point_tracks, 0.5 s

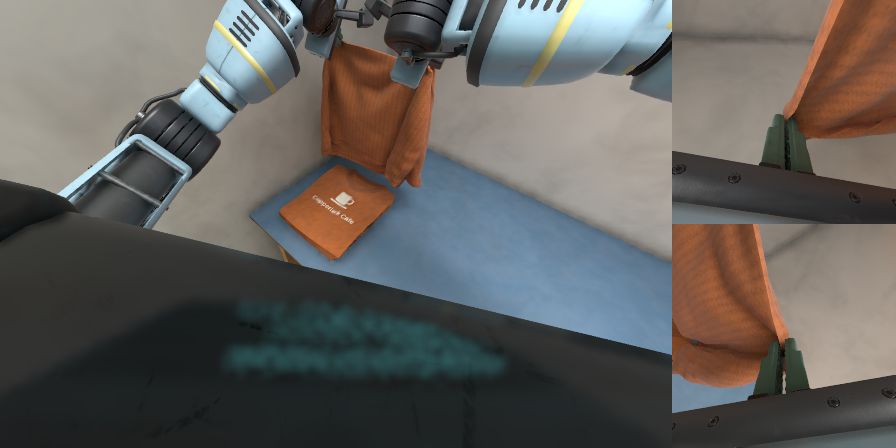R 167 -319 445, 33 -34 88, 35 -82 -45, 5. L 2 -440 533, 22 -40 89, -34 82 46, 2. Base. Head 14 54. Camera 1431, 0 -58 -81
0: (419.2, 39.8, 0.340)
1: (415.6, 69.9, 0.451)
2: (422.3, 55.5, 0.440)
10: (321.9, 16.6, 0.426)
11: (334.2, 43.4, 0.538)
12: (337.5, 32.2, 0.528)
base: (0.000, 0.000, 0.000)
head: (0.250, 0.951)

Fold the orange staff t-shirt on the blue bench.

0: (419.8, 41.0, 0.340)
1: (415.9, 71.2, 0.452)
2: (423.0, 55.8, 0.440)
10: (321.8, 16.7, 0.426)
11: (334.2, 43.2, 0.537)
12: (337.3, 32.4, 0.528)
head: (0.249, 0.948)
